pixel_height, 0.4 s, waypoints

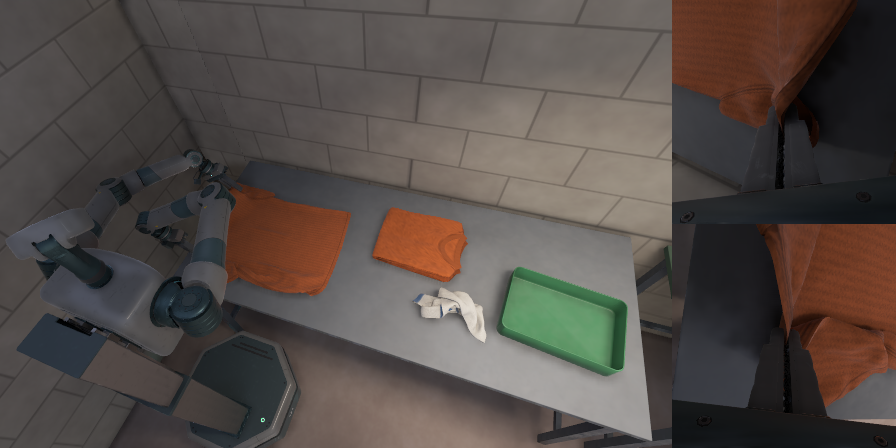R -735 1268 793, 34 94 4, 92 -32 -24, 3. L -603 1267 1141, 53 85 -1, -83 52 20, 3. Base. Camera 1342, -8 81 58, 100 10 0

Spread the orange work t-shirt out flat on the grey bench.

R199256031500500500497 L240193034500500500497 B500500500
